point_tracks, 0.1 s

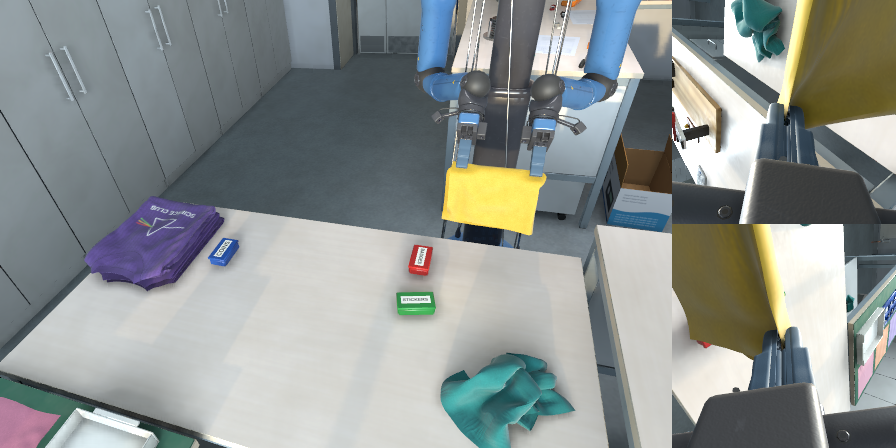R 326 -154 1139, -20 97 -15, -27 -20 -94, 4. L 494 -127 1087, -20 97 -15, 27 20 94, 2. Base. Camera 1713, -8 -77 -63
0: (468.4, 120.2, 1.157)
1: (461.0, 165.0, 1.150)
2: (461.1, 161.9, 1.128)
10: (541.2, 126.1, 1.105)
11: (534.2, 172.9, 1.097)
12: (535.7, 170.1, 1.076)
base: (0.000, 0.000, 0.000)

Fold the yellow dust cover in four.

0: (467.6, 121.1, 1.156)
1: (460.3, 165.7, 1.148)
2: (460.3, 163.2, 1.129)
10: (540.5, 126.9, 1.104)
11: (533.5, 174.0, 1.098)
12: (535.1, 170.9, 1.074)
base: (0.001, 0.000, -0.001)
